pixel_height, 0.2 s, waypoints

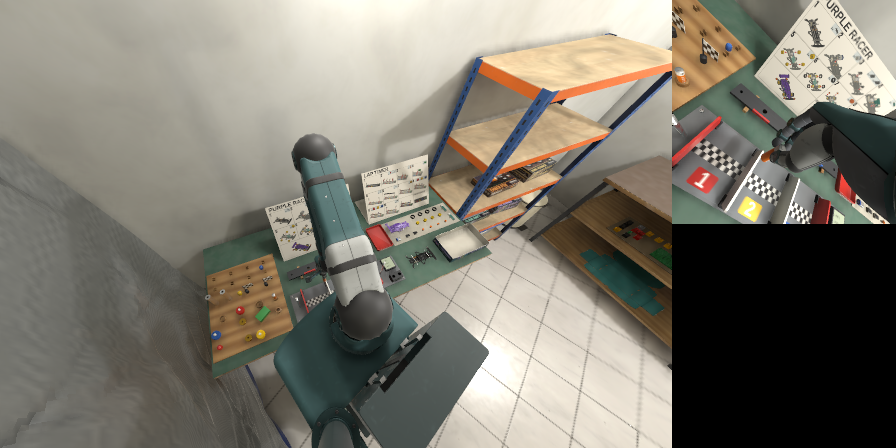R -52 889 390, 10 97 -21, -35 23 91, 4, tips 16 38 124, 24 57 125, 6 57 126. Base. Camera 1053, 0 81 59, 100 0 0

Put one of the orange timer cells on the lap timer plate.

R335271165495520498496t501512496i499494498m500494497
